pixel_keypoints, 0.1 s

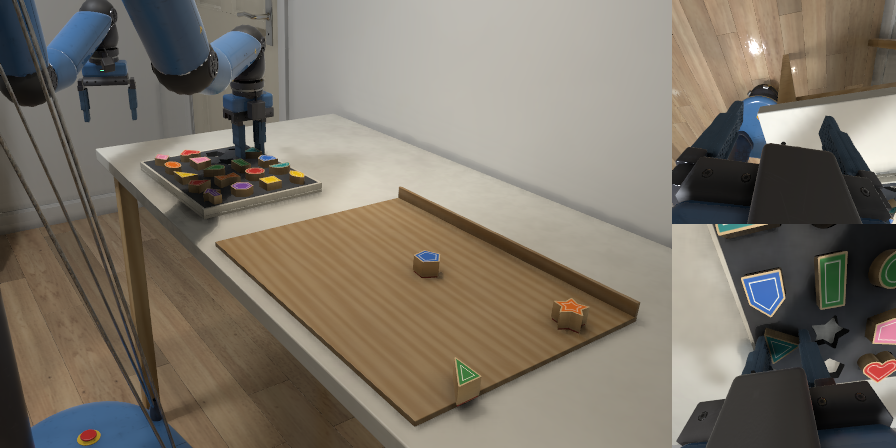R -185 -157 1399, -2 91 41, -81 22 -54, 36. L -525 -254 1521, -2 91 41, 97 -8 22, 94. Base. Camera 462, 2 -91 -41

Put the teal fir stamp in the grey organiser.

R412307500428385503399394497 L269259500 B500500500
